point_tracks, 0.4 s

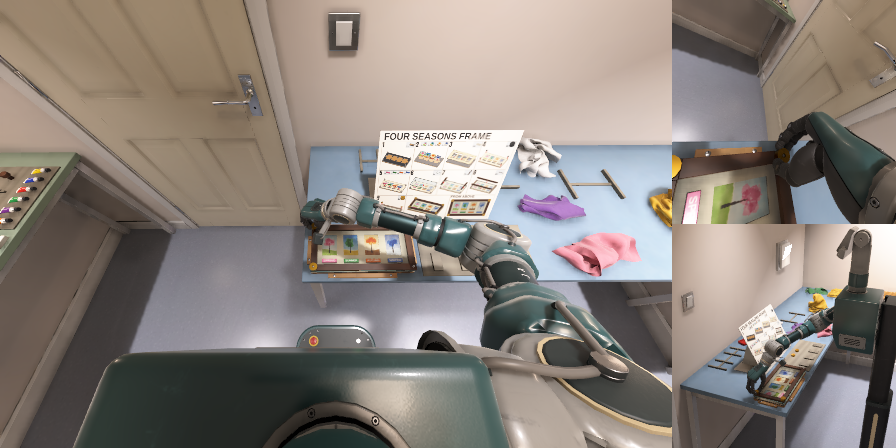R -72 10 746, -1 46 89, -85 -48 24, 15, tips 15 33 123, 24 60 124, 6 66 125, -10 40 63, -21 39 57. Base. Head 0 62. Camera 1496, 0 -47 -88
0: (310.2, 206.9, 0.640)
1: (317.8, 228.4, 0.742)
2: (309.2, 223.4, 0.750)
3: (0.015, 0.033, 0.123)
4: (0.024, 0.060, 0.124)
5: (0.006, 0.066, 0.125)
6: (-0.010, 0.040, 0.063)
7: (-0.021, 0.039, 0.057)
base: (0.000, 0.000, 0.000)
head: (0.001, 1.081)

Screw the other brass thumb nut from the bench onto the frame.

0: (309.6, 206.5, 0.639)
1: (314.3, 227.7, 0.742)
2: (311.6, 223.0, 0.750)
3: (0.016, 0.045, 0.119)
4: (0.023, 0.056, 0.123)
5: (0.006, 0.056, 0.121)
6: (-0.010, 0.040, 0.059)
7: (-0.021, 0.039, 0.053)
